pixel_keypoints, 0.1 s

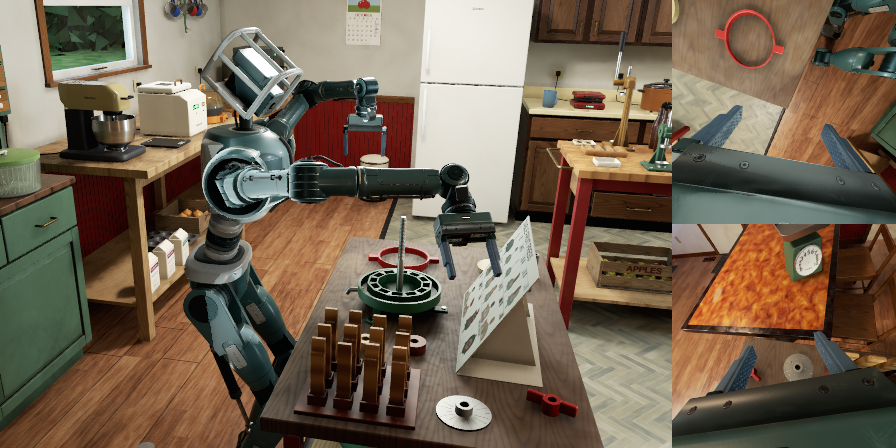R 269 92 1193, 12 87 -48, -99 4 -15, 82. L 93 -237 2019, -2 94 33, -100 -4 5, 110. Base. Camera 799, 2 -94 -34

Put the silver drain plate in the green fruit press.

R621528515653607515614610517 L528337500 B500500500
